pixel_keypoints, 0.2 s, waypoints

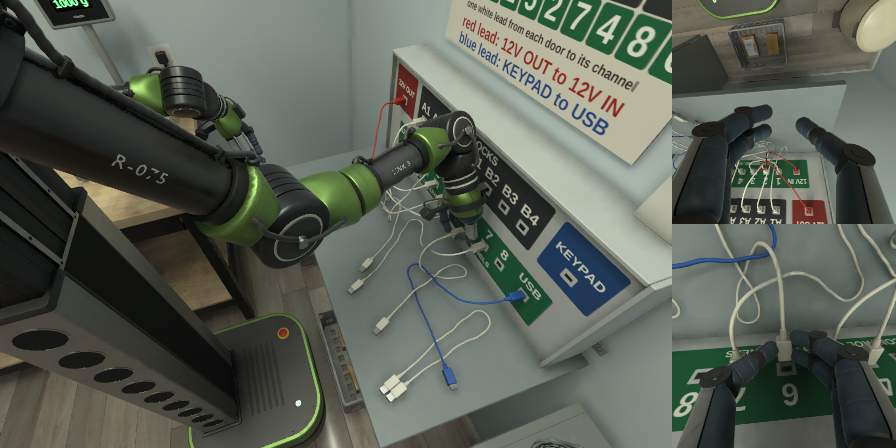R 267 14 706, 21 52 83, -37 -74 56, 11, tips 0 -14 145, 12 14 146, -12 14 146. L -198 -174 803, 42 55 72, -10 -76 64, 24, tips 0 21 146, 12 -20 146, -12 -20 146. Base. Camera 657, -5 -64 -76

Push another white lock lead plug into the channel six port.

R630457504625510508620500499t500510496i500490496m500492497 L389339500421389497420403503t500499500i500500500m500500500 B500500500
